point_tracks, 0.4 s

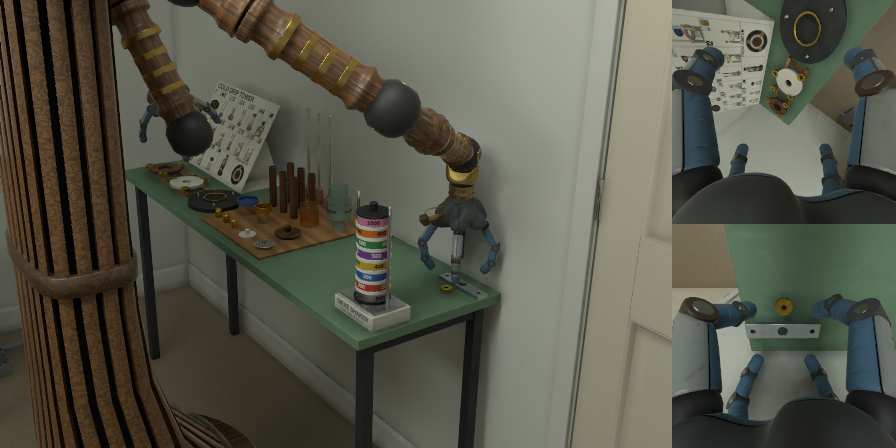R 294 99 2121, 1 92 39, 20 -38 90, 107, tips 0 -64 179, 63 0 178, 0 63 179, -63 0 179. L -457 -280 2572, 9 55 83, 25 79 -55, 195, tips 0 110 179, 110 0 179, 0 -110 179, -110 0 179. Base. Camera 951, 0 -93 -37
0: (459.1, 218.0, 2.074)
1: (454.9, 275.3, 2.063)
2: (458.6, 252.9, 2.178)
3: (0.000, -0.064, 0.179)
4: (0.063, 0.000, 0.178)
5: (0.000, 0.063, 0.179)
6: (-0.063, 0.000, 0.179)
10: (168.7, 100.1, 2.472)
11: (184.7, 155.0, 2.512)
12: (173.6, 101.0, 2.632)
13: (0.000, 0.110, 0.179)
14: (0.110, 0.000, 0.179)
15: (0.000, -0.110, 0.179)
16: (-0.110, 0.000, 0.179)
base: (0.000, 0.000, 0.000)

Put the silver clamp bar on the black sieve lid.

0: (458.8, 223.7, 2.078)
1: (455.1, 281.1, 2.068)
2: (458.9, 258.1, 2.183)
4: (0.064, 0.000, 0.178)
5: (0.000, 0.064, 0.179)
10: (168.6, 100.1, 2.472)
11: (184.6, 155.0, 2.512)
12: (173.5, 101.0, 2.632)
